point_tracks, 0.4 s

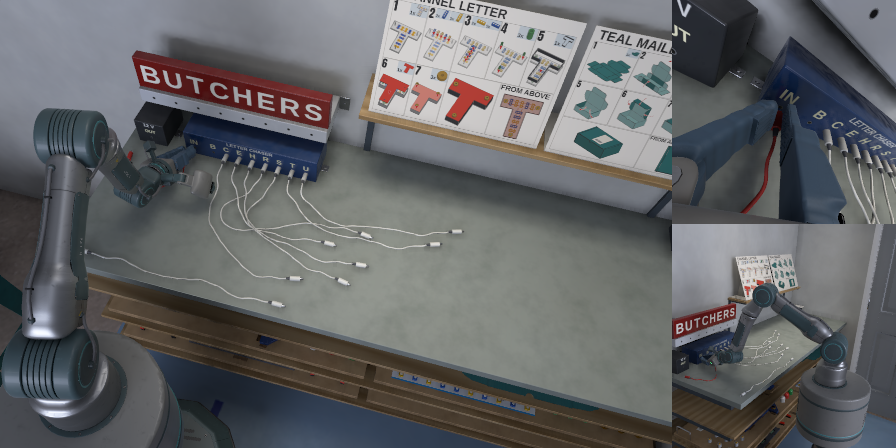R -422 -208 1582, 34 -49 80, 93 8 -35, 10. Base. Camera 1255, 7 -57 -82
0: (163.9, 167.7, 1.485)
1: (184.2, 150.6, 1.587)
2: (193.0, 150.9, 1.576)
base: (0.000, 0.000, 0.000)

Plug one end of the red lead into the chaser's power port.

0: (165.5, 165.0, 1.491)
1: (187.2, 148.3, 1.591)
2: (193.0, 148.5, 1.584)
